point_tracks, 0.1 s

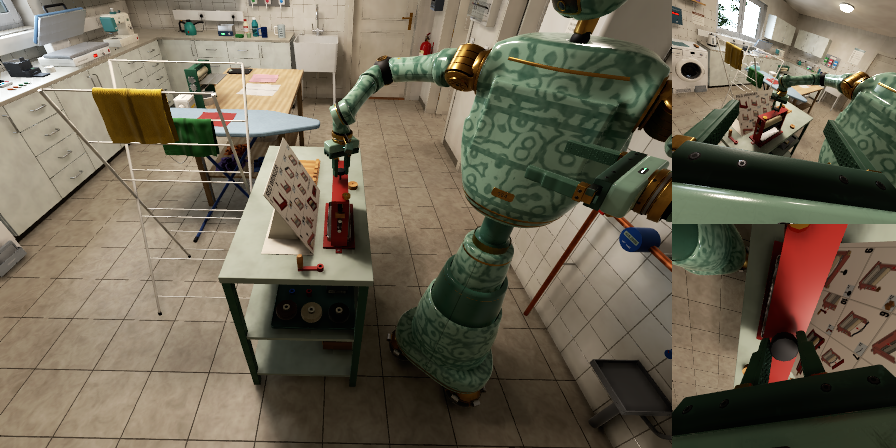R 17 -187 1137, -2 77 64, -89 28 -37, 32. L 355 -103 514, -58 -47 66, 81 -43 40, 110. Base. Camera 834, 2 -77 -64
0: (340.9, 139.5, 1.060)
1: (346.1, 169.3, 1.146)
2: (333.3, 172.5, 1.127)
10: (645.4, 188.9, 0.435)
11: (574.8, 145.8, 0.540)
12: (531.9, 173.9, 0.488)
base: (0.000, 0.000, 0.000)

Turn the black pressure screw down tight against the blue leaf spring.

0: (340.6, 139.0, 1.059)
1: (342.0, 169.8, 1.140)
2: (337.1, 171.0, 1.132)
10: (645.3, 188.8, 0.435)
11: (574.8, 145.7, 0.540)
12: (531.8, 173.7, 0.488)
